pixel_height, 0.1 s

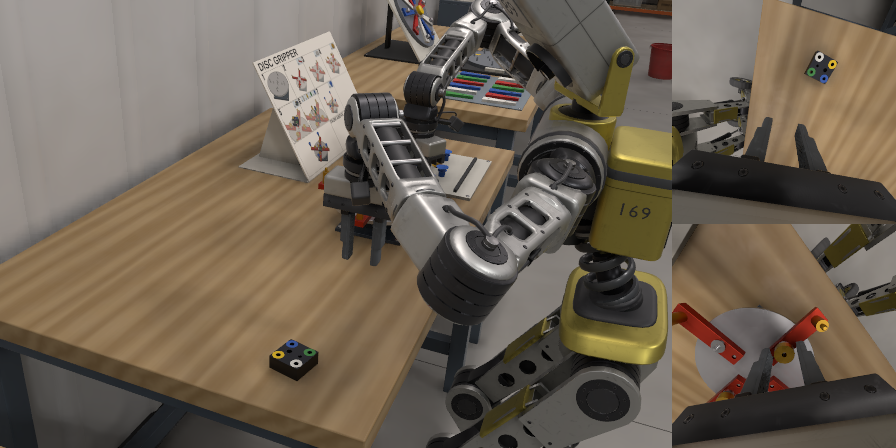R 183 569 1282, 0 100 0, 61 0 -79, 34. L 62 499 890, 0 100 0, -93 0 37, 33. Base. Camera 662, 2 45 89, 100 -5 0

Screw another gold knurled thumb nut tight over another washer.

R412189094500441500500 L361252164500500500500 B500500500
